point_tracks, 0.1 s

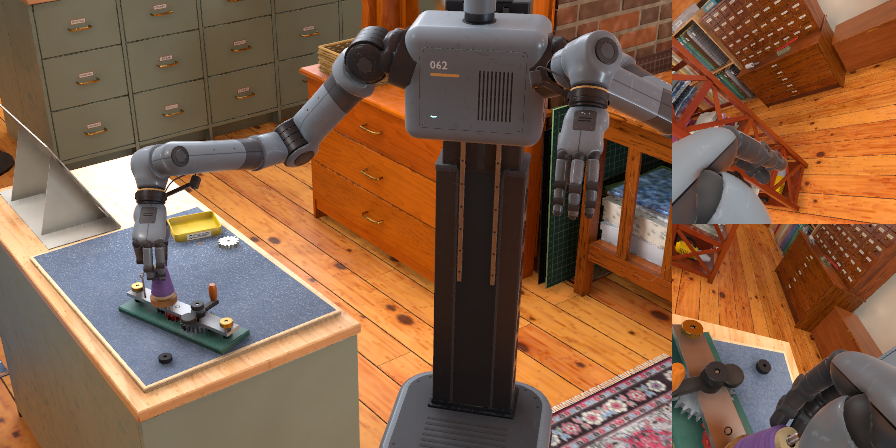R -365 94 1967, 4 89 46, -5 46 -89, 25, tips 17 26 123, 25 67 125, 6 67 124, -13 40 60. L 372 -50 1508, 4 89 45, 28 -45 85, 96, tips 17 13 122, 29 -106 123, 6 -107 125, -18 -107 121. Base. Camera 1094, -3 -89 -45
0: (152.5, 216.6, 1.913)
1: (161.9, 262.7, 1.987)
2: (157.3, 273.4, 1.947)
3: (0.017, 0.026, 0.123)
4: (0.025, 0.067, 0.125)
5: (0.006, 0.067, 0.124)
6: (-0.013, 0.040, 0.060)
10: (573.4, 121.2, 1.454)
11: (570.3, 177.1, 1.558)
12: (565.2, 207.4, 1.459)
13: (0.017, 0.013, 0.122)
14: (0.029, -0.106, 0.123)
15: (0.006, -0.107, 0.125)
16: (-0.018, -0.107, 0.121)
base: (0.000, 0.000, 0.000)

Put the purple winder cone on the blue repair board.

0: (151.1, 206.2, 1.903)
1: (159.8, 254.6, 1.971)
2: (156.7, 261.7, 1.944)
3: (0.018, 0.037, 0.121)
4: (0.024, 0.060, 0.123)
5: (0.006, 0.062, 0.122)
6: (-0.013, 0.041, 0.059)
10: (573.6, 121.0, 1.454)
11: (570.5, 176.9, 1.558)
12: (565.4, 207.2, 1.459)
